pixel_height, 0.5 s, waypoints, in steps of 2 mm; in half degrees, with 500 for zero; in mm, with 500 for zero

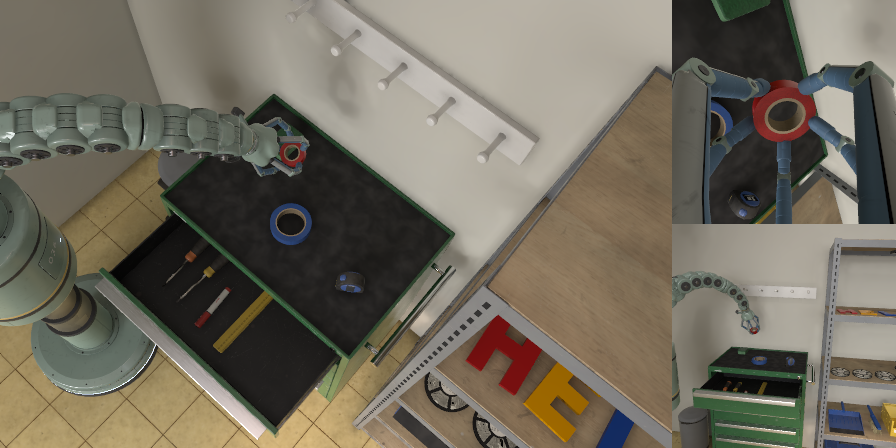R -25 1308 750, 46 82 35, 84 -27 -47, 53, tips 0 -32 191, 30 -10 191, 19 26 190, -21 28 192, -32 -10 191. Camera 2495, 6 92 39, 100 -7 0

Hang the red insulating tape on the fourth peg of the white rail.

R304138648533513474485t500531489i461511484m478472488r524463483l540513484
